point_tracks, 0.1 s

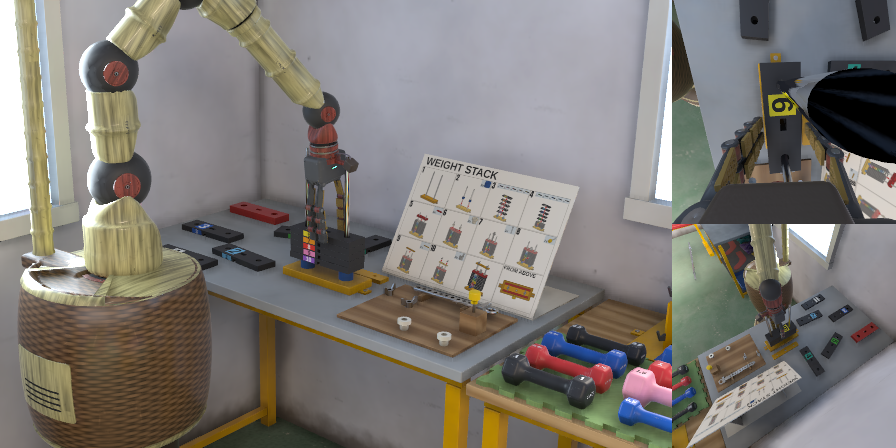R -13 9 2309, 7 93 37, 65 -32 69, 67. Base. Camera 1562, 1 -95 -30
0: (325.4, 177.2, 2.265)
1: (316.5, 233.0, 2.279)
2: (341.5, 220.7, 2.339)
base: (0.000, 0.000, 0.000)

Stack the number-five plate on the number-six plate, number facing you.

0: (325.2, 177.5, 2.264)
1: (316.3, 233.2, 2.278)
2: (341.3, 221.0, 2.338)
